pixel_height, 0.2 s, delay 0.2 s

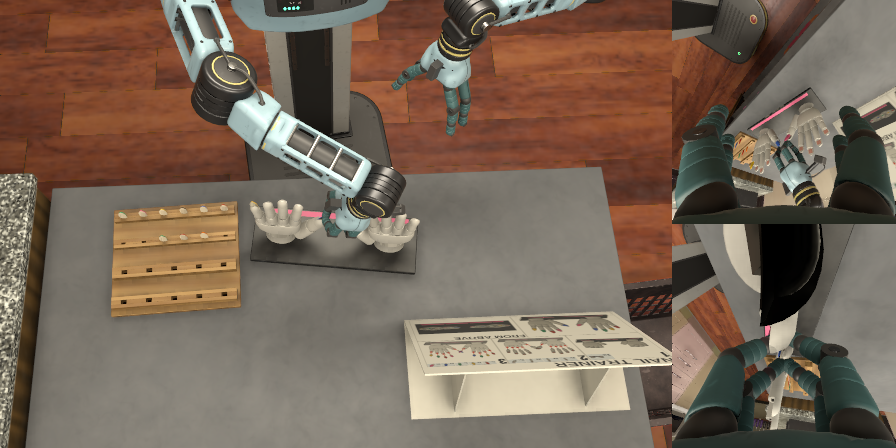R -4 1305 511, -34 93 15, -1 16 -99, 0, tips 17 -4 128, 19 5 131, -19 5 130, -19 -5 131. L 169 1170 687, -19 96 -18, 71 0 -71, 112, tips 18 66 131, 19 -66 131, -19 -66 131, -19 66 131. Base. Camera 1445, 0 93 36, 100 0 0

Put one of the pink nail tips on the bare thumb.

R331215152500500500505t501490502i500507500m500508500r500492500 L429101275500500500500t500499500i500500500m500500500r500500500 B500500500
